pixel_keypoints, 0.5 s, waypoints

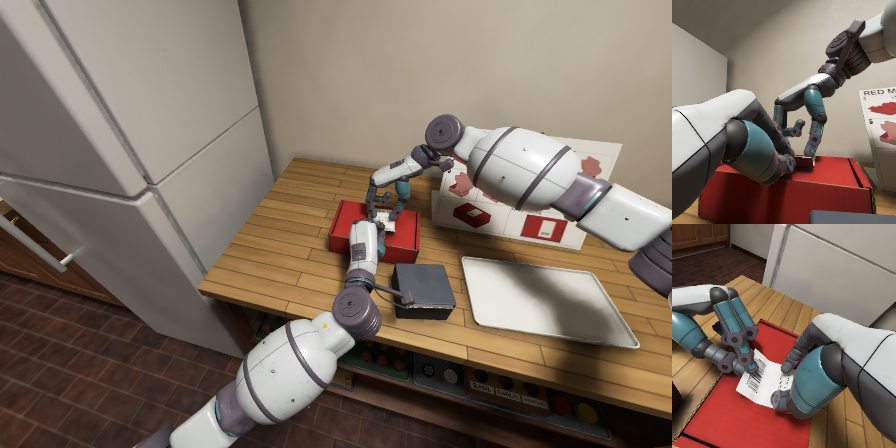R 134 -31 733, -5 84 55, -97 -17 17, 17, tips 21 32 153, 23 84 155, 9 55 93. L 114 16 691, 41 -21 89, 32 94 8, 0, tips 25 -48 152, 29 -62 155, 9 -56 79. Base. Head -2 44. Camera 592, 0 -71 -70

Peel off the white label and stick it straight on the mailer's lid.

R552427508553487507537483509t500500500i500500500m500500500 L528526501543514501539500500t506483494i499517493m500500500 B500500500
